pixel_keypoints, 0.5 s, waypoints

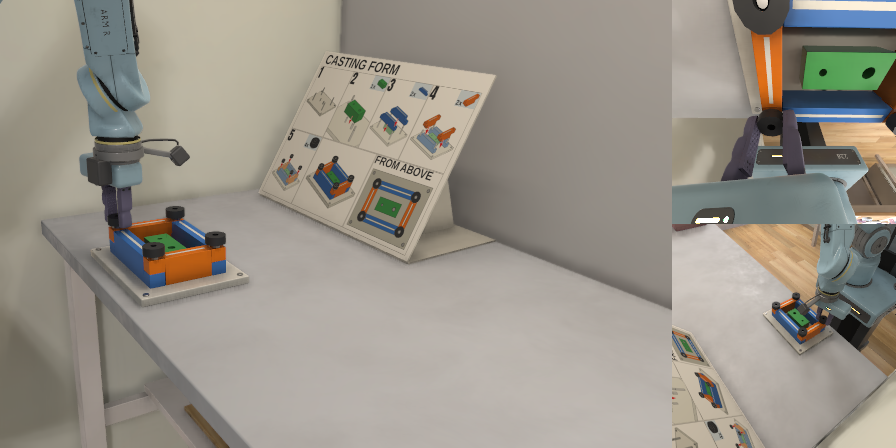R -314 -9 1013, -4 95 31, 75 23 -62, 26. Camera 390, 4 -95 -31

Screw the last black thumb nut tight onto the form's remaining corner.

R273372496282489492276495501
